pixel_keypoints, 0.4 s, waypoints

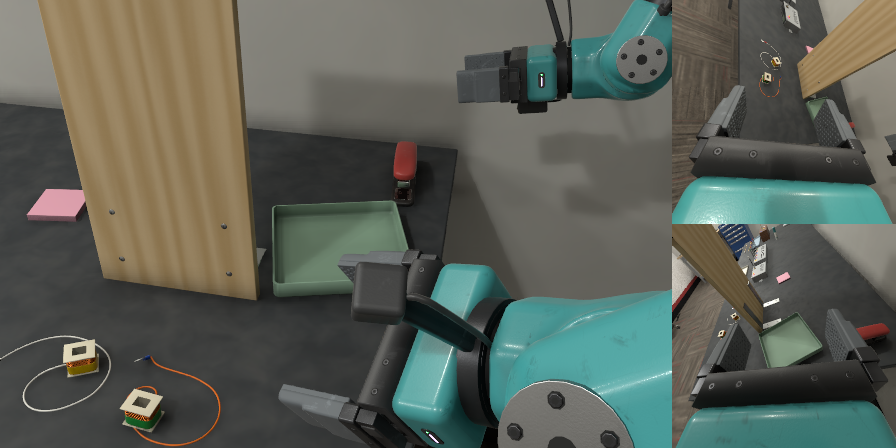R 173 -187 894, -96 2 29, 26 -39 88, 94. L 3 74 450, -78 -1 63, 38 -81 45, 85. Camera 607, 0 -82 -57

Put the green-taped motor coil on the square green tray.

R762236472 L528647714437611687391761688
